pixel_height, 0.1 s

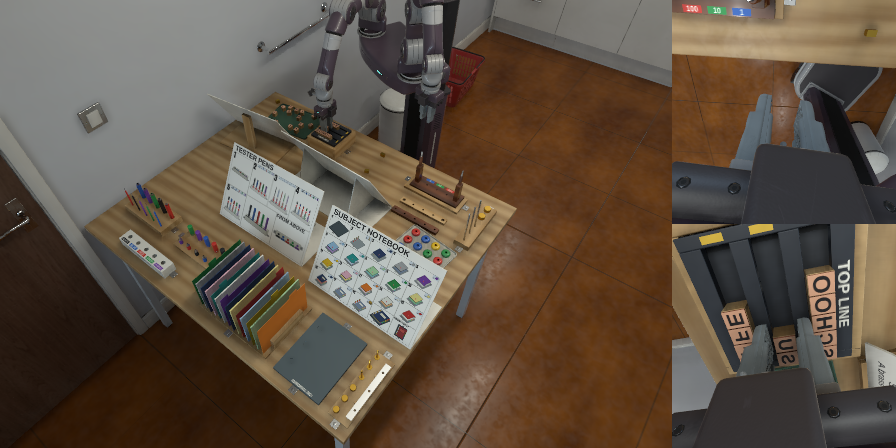R -80 1335 1647, 2 100 -1, -62 0 -78, 25. L 306 1151 1466, 1 100 0, -70 1 72, 23. Base. Camera 1420, -2 77 64, 100 3 0

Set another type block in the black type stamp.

R326125089500500500509 L426116269 B500500500
